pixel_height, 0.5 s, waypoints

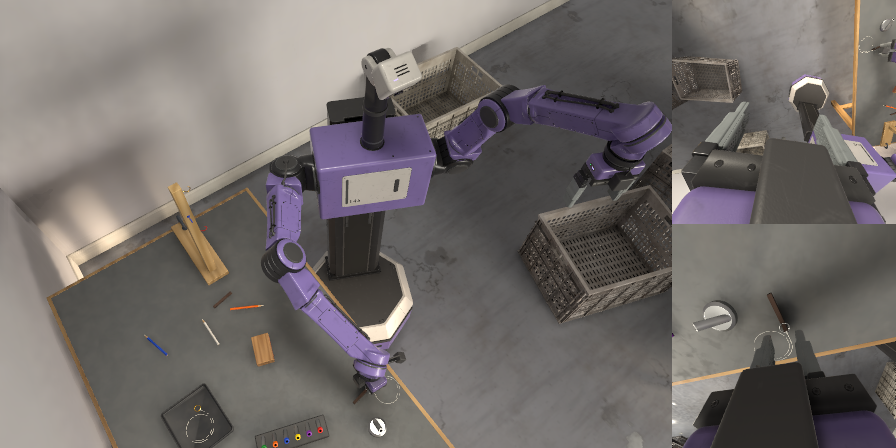R 84 1430 383, 0 100 0, -53 0 85, 32. L 552 862 631, 0 100 0, -99 0 -17, 94. Base. Camera 1503, 0 84 54, 100 1 0

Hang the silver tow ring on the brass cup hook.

R367386022500487500499 L591195641 B500500500
